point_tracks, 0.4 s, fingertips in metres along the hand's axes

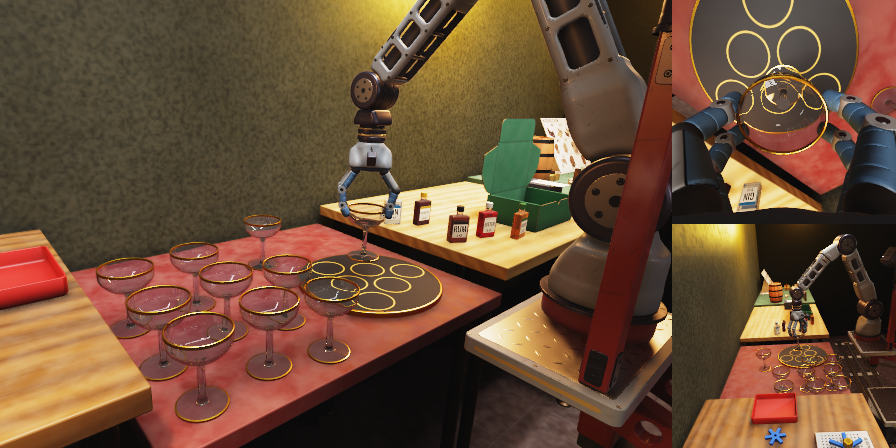R 67 -32 969, -5 96 28, -100 -5 1, 73, tips 19 -46 147, 18 43 147, -18 44 147, -18 -47 146. Camera 412, 5 -96 -28
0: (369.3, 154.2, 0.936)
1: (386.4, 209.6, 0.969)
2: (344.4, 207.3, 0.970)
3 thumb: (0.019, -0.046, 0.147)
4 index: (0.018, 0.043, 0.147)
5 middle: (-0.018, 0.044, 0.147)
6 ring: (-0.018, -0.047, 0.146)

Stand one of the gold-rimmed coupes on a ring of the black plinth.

0: (406.4, 159.2, 0.967)
1: (418.8, 213.4, 0.991)
2: (384.6, 209.7, 1.009)
3 thumb: (0.018, -0.035, 0.146)
4 index: (0.018, 0.023, 0.144)
5 middle: (-0.018, 0.023, 0.144)
6 ring: (-0.018, -0.023, 0.144)
